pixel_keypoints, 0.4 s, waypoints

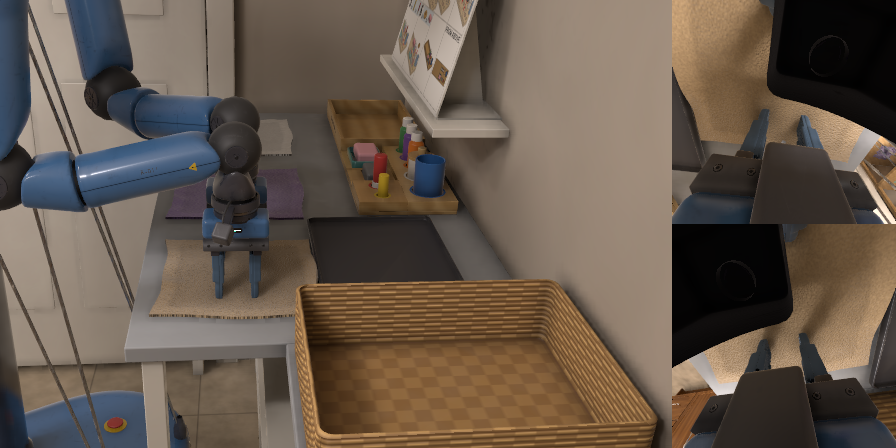R -150 96 1225, -4 91 42, 99 -1 10, 42. L -162 44 1337, -3 91 42, -99 1 -10, 42. Base. Camera 624, 4 -91 -42

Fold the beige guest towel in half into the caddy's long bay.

R400489501382596501419595501 L401441502385540502419539501 B500500500
